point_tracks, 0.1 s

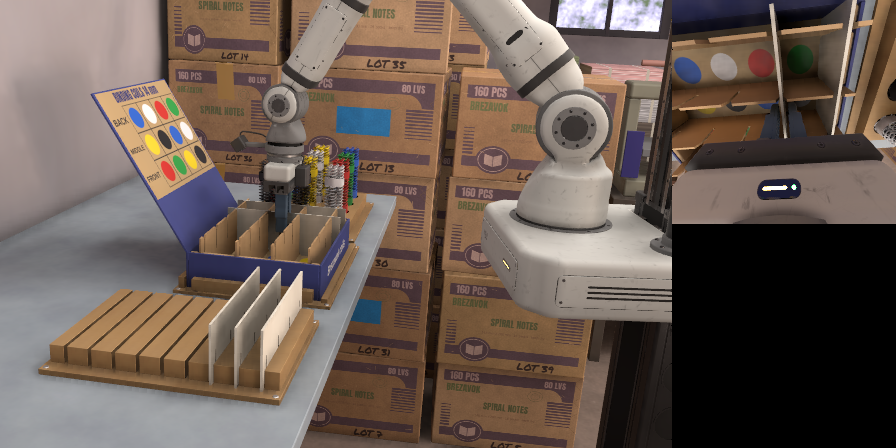R -99 1 1362, -4 96 28, 17 -27 95, 12. Base. Camera 447, 4 -96 -28
0: (283.2, 159.6, 1.329)
1: (279.7, 225.6, 1.347)
2: (283.9, 221.0, 1.378)
base: (0.000, 0.000, 0.000)

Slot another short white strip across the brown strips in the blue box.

0: (284.0, 154.9, 1.326)
1: (280.2, 221.0, 1.345)
2: (284.4, 216.4, 1.376)
